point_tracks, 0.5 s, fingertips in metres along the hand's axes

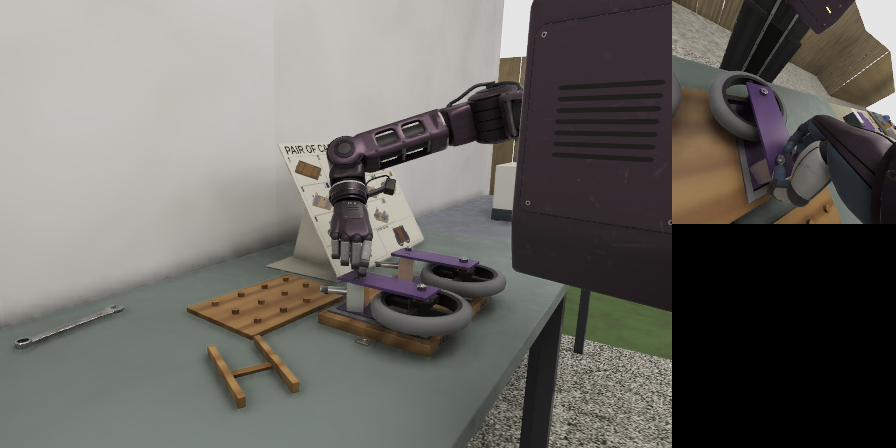R 37 80 745, -1 98 20, 8 20 -98, 10, tips 15 24 90, 14 56 92, 5 36 62, -8 34 55, -18 33 50. Base. Camera 307, 1 -98 -21
0: (359.7, 199.1, 0.720)
1: (356.9, 270.4, 0.759)
2: (359.4, 276.2, 0.730)
3 thumb: (0.015, 0.024, 0.090)
4 index: (0.014, 0.056, 0.092)
5 middle: (0.005, 0.036, 0.062)
6 ring: (-0.008, 0.034, 0.055)
7 little: (-0.018, 0.033, 0.050)
base: (0.000, 0.000, 0.000)

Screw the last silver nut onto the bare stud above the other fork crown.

0: (360.4, 199.5, 0.718)
1: (355.8, 271.4, 0.755)
2: (362.8, 275.6, 0.734)
3 thumb: (0.015, 0.026, 0.091)
4 index: (0.016, 0.048, 0.092)
